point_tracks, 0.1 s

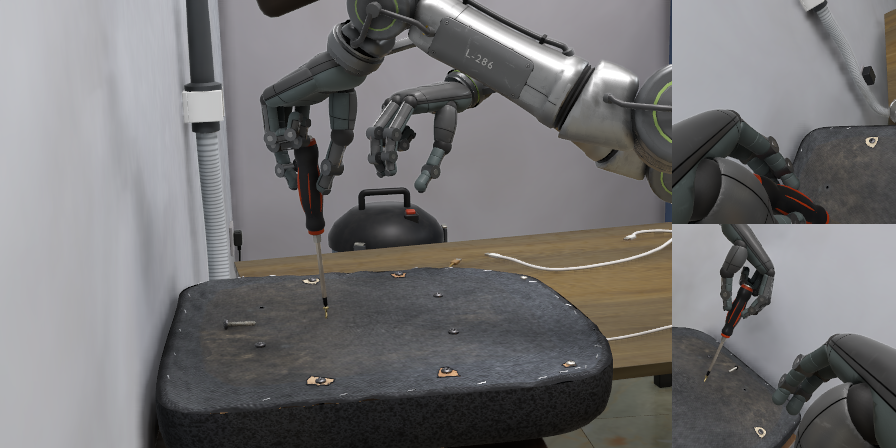R 97 -72 1563, -29 95 -15, -80 -32 -51, 44, tips 18 24 148, 28 86 149, 8 86 149, -12 48 79, -26 47 71. L -28 -56 1321, -6 97 25, 74 21 -63, 19, tips 18 -37 148, 28 -73 148, 8 -76 149, -12 -48 73, -25 -48 66. Camera 672, -4 -97 -23
0: (427.4, 92.7, 1.581)
1: (421.2, 179.8, 1.579)
2: (386.3, 163.9, 1.546)
3: (0.018, 0.024, 0.148)
4: (0.028, 0.086, 0.149)
5: (0.008, 0.086, 0.149)
6: (-0.012, 0.048, 0.079)
7: (-0.026, 0.047, 0.071)
10: (316.7, 75.2, 1.291)
11: (323.4, 179.2, 1.309)
12: (299.1, 173.1, 1.334)
13: (0.018, -0.037, 0.148)
14: (0.028, -0.073, 0.148)
15: (0.008, -0.076, 0.149)
16: (-0.012, -0.048, 0.073)
17: (-0.025, -0.048, 0.066)

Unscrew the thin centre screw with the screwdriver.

0: (427.2, 93.0, 1.581)
1: (421.0, 180.1, 1.580)
2: (386.1, 164.2, 1.547)
5: (0.008, 0.087, 0.148)
6: (-0.012, 0.048, 0.078)
7: (-0.025, 0.047, 0.071)
10: (319.4, 80.2, 1.289)
11: (324.8, 182.8, 1.313)
12: (305.5, 180.3, 1.322)
13: (0.020, -0.058, 0.140)
14: (0.026, -0.065, 0.145)
15: (0.007, -0.062, 0.144)
16: (-0.012, -0.049, 0.070)
17: (-0.025, -0.048, 0.063)
